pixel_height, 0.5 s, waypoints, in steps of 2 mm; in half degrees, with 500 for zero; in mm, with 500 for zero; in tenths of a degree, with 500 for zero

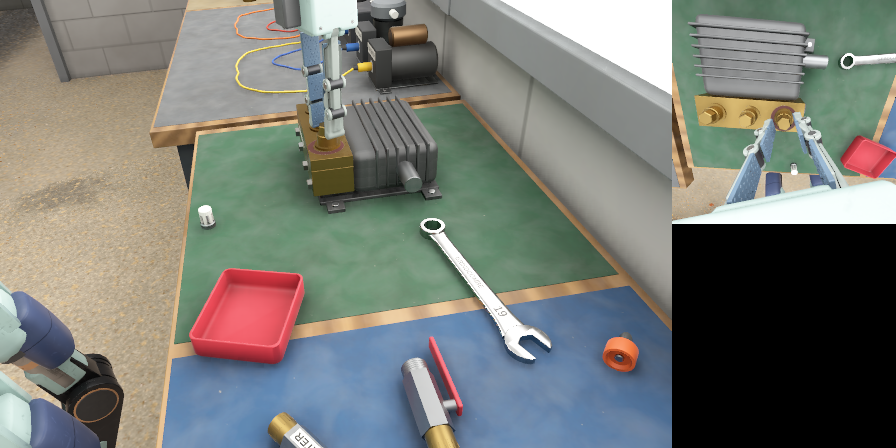R -31 301 675, 0 100 0, 48 0 -88, 34. Base. Camera 1275, -3 58 81, 100 6 0

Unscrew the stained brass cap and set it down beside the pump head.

R325116487500500500466 B499500500
